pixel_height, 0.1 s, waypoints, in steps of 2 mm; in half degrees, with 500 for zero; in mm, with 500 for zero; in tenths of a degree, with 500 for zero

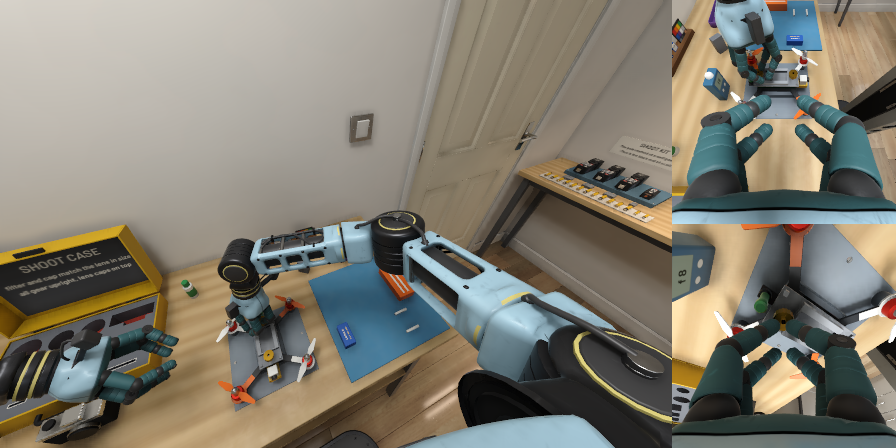R -205 566 257, -8 99 -11, 84 1 -54, 5, tips 18 -12 132, 19 10 130, -19 10 131, -19 -11 131. L -319 467 145, 72 62 32, 41 0 -91, 26, tips 19 21 131, 19 -21 131, -19 -21 131, -19 21 131. Base. Camera 1456, 0 66 75, 100 0 0

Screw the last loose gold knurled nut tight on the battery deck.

R253322442499548500500t500501500i500501501m500501500r500499500 L164358494501500500499t500500500i500500500m500499500r500501500 B501500500
